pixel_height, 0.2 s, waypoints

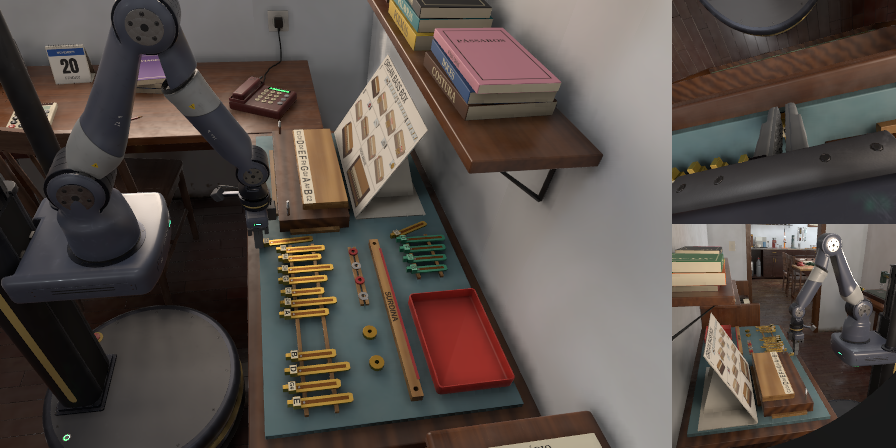R -156 802 792, -1 100 -1, -20 0 98, 7. Base. Camera 830, 3 68 73, 100 -4 0

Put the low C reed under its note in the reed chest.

R258236041500500500493 B500500500
